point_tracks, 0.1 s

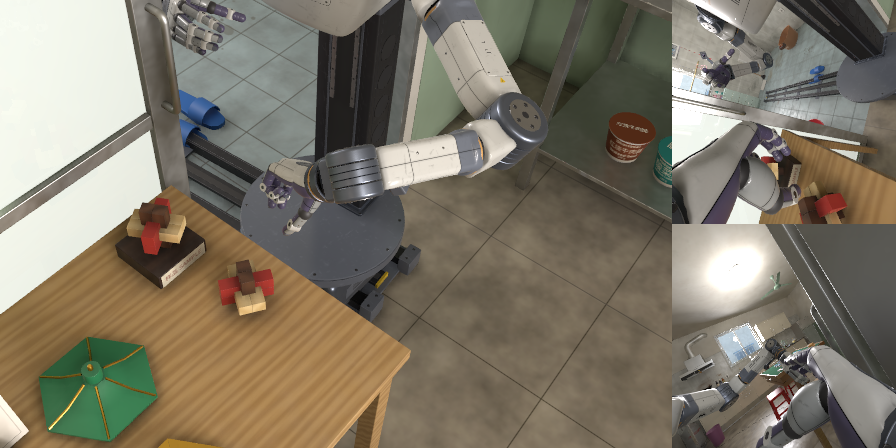R -186 -347 1331, 93 36 -5, -21 43 -88, 96, tips 15 -12 123, 21 106 124, 4 106 125, -13 107 122, -28 104 102. L -83 -15 1220, -45 66 60, 33 75 -58, 40, tips 15 -19 124, 23 -75 125, 6 -75 125, -10 -40 66, -22 -39 59. Camera 1089, 5 -64 -77
0: (163.7, -0.8, 1.337)
1: (238.3, 16.3, 1.382)
2: (215.9, 29.9, 1.280)
3: (0.015, -0.012, 0.123)
4: (0.021, 0.106, 0.124)
5: (0.004, 0.106, 0.125)
6: (-0.013, 0.107, 0.122)
7: (-0.028, 0.104, 0.102)
10: (315.2, 159.7, 1.148)
11: (288.2, 227.8, 1.202)
12: (277.3, 199.7, 1.238)
13: (0.015, -0.019, 0.124)
14: (0.023, -0.075, 0.125)
15: (0.006, -0.075, 0.125)
16: (-0.010, -0.040, 0.066)
17: (-0.022, -0.039, 0.059)

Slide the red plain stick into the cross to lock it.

0: (163.7, -0.8, 1.337)
1: (238.3, 16.4, 1.382)
2: (215.9, 30.0, 1.280)
10: (325.1, 134.7, 1.139)
11: (297.5, 204.1, 1.195)
12: (286.3, 176.3, 1.230)
17: (-0.021, -0.039, 0.060)
